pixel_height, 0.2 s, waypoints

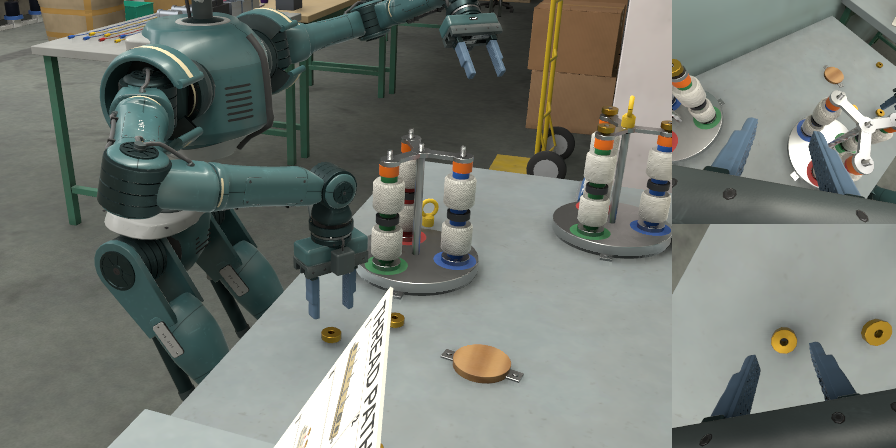R -6 630 1070, 0 100 1, 85 0 52, 53. L 295 342 1487, 24 67 -70, -95 0 -33, 55. Base. Camera 698, 0 41 91, 100 0 0

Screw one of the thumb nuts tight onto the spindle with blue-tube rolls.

R330306065500498500500 L484069356 B500500500
